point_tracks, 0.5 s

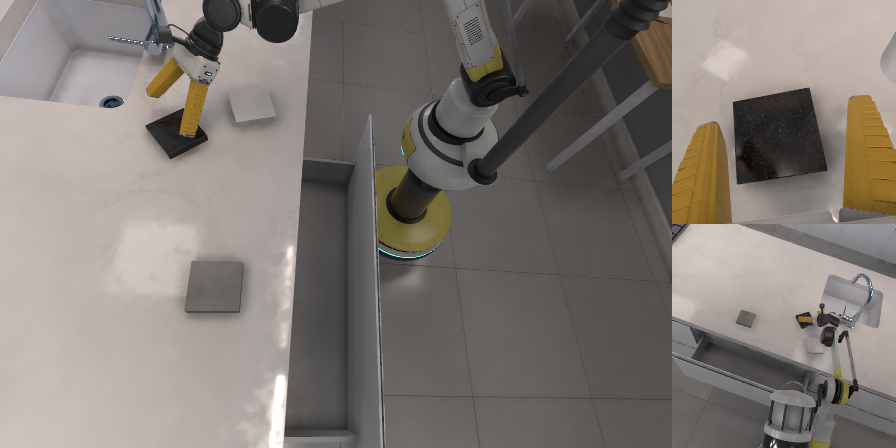R -378 -245 793, -61 68 42, -65 -72 23, 111. Camera 1127, 15 -42 -90
0: (190.6, 69.0, 0.743)
1: (183.5, 134.0, 0.778)
2: (152.1, 96.1, 0.808)

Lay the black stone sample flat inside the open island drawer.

0: (190.5, 89.8, 0.764)
1: (183.7, 152.1, 0.800)
2: (153.0, 114.5, 0.829)
